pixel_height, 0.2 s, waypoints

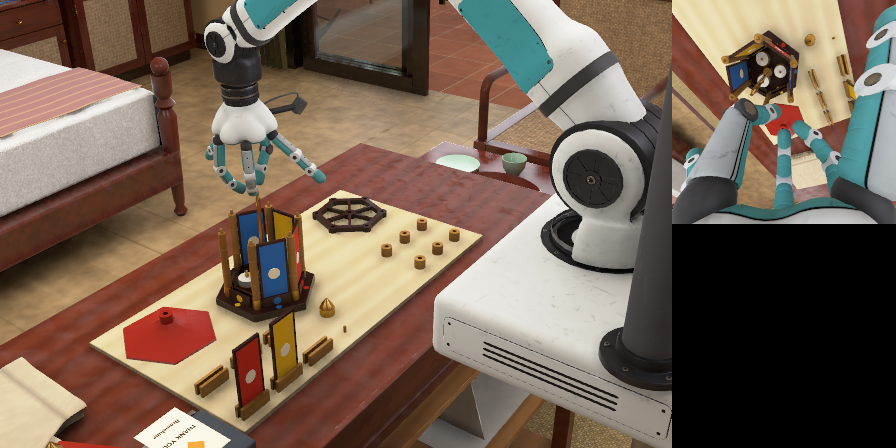R -166 603 1242, 2 100 3, -49 4 -87, 22, tips 0 -19 147, 113 -37 129, 11 16 146, -11 15 146, -113 -37 129. Base. Camera 875, -2 49 87, 100 4 0

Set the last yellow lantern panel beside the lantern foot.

R253195263500535502499t500500500i500500500m500500500r500500500l501500501 B501501500
